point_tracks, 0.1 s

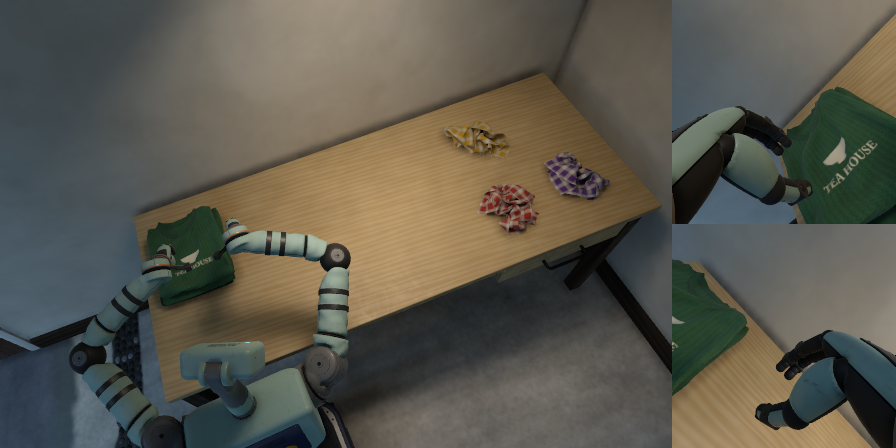R -324 38 1570, 4 39 92, -38 -85 38, 40, tips 13 13 104, 17 66 106, 3 66 105. L -525 117 1547, 4 39 92, 38 85 -37, 41, tips 12 -13 104, 18 -66 105, 3 -66 105. Base. Camera 2394, -9 -50 -86
0: (227.4, 220.0, 1.459)
1: (239.2, 242.4, 1.558)
2: (233.7, 226.7, 1.581)
3: (0.013, 0.013, 0.104)
4: (0.017, 0.066, 0.106)
5: (0.003, 0.066, 0.105)
10: (158.8, 246.6, 1.436)
11: (175.3, 267.5, 1.535)
12: (170.5, 251.1, 1.558)
13: (0.012, -0.013, 0.104)
14: (0.018, -0.066, 0.105)
15: (0.003, -0.066, 0.105)
base: (0.000, 0.000, 0.000)

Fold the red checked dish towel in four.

0: (227.4, 220.0, 1.459)
1: (239.2, 242.4, 1.558)
2: (233.7, 226.7, 1.580)
4: (0.018, 0.066, 0.105)
5: (0.003, 0.067, 0.105)
10: (158.8, 246.6, 1.436)
11: (175.2, 267.4, 1.535)
12: (170.5, 251.2, 1.557)
13: (0.012, -0.013, 0.105)
15: (0.004, -0.066, 0.105)
base: (-0.008, -0.041, 0.000)
